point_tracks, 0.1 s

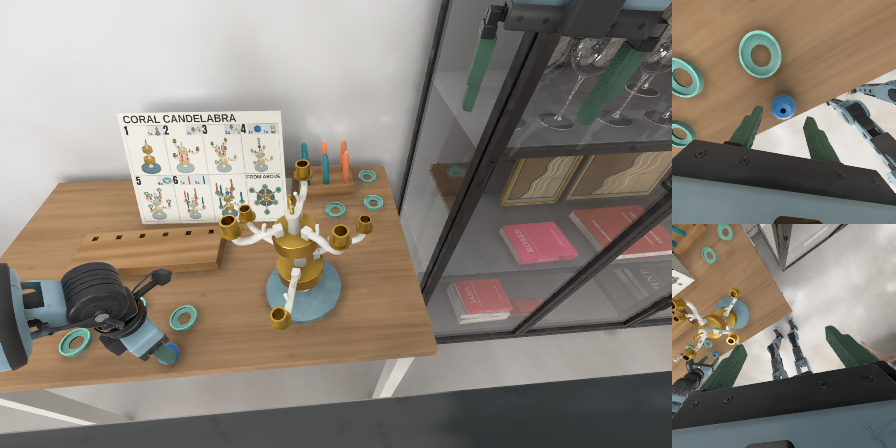R 209 -131 329, 1 66 75, 97 18 -17, 110. L -346 239 591, 0 66 75, 80 45 -40, 58. Base. Camera 664, 0 -66 -75
0: (598.7, -42.5, 0.239)
1: (465.0, 96.1, 0.340)
2: (593.7, 110.1, 0.318)
10: (125.9, 319.1, 0.501)
11: (169.2, 357.7, 0.575)
12: (146.9, 333.2, 0.606)
base: (0.000, 0.000, 0.000)

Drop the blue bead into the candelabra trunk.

10: (128.3, 321.1, 0.507)
11: (171.0, 359.0, 0.581)
12: (148.8, 334.7, 0.612)
